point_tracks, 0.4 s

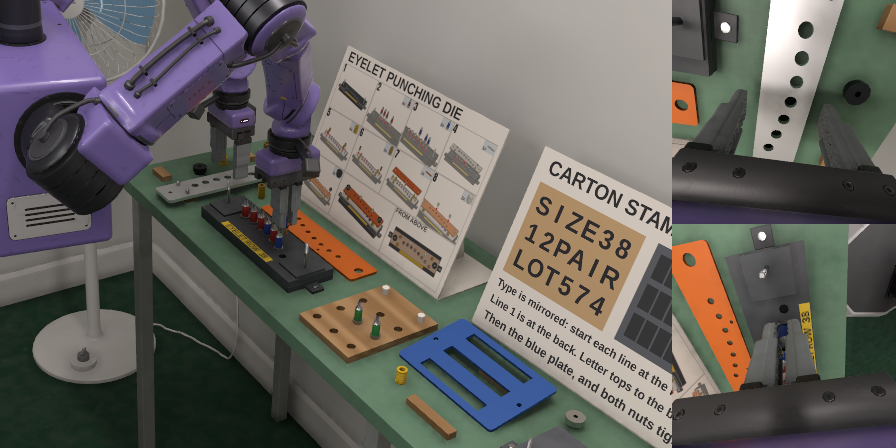R -85 -12 1658, -8 87 49, -81 23 -54, 11. L -203 -115 1919, -8 87 49, -58 -44 69, 72. Base. Camera 902, 8 -87 -49
0: (287.6, 149.9, 1.599)
1: (291.4, 213.8, 1.666)
2: (275.8, 218.0, 1.649)
10: (230.2, 104.1, 1.861)
11: (216.5, 153.2, 1.951)
12: (240.8, 172.2, 1.888)
base: (0.000, 0.000, 0.000)

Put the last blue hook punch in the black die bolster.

0: (287.3, 153.8, 1.602)
1: (290.5, 217.6, 1.668)
2: (276.9, 221.3, 1.653)
10: (230.1, 104.1, 1.861)
11: (216.5, 153.1, 1.951)
12: (240.7, 172.1, 1.888)
base: (0.000, 0.000, -0.001)
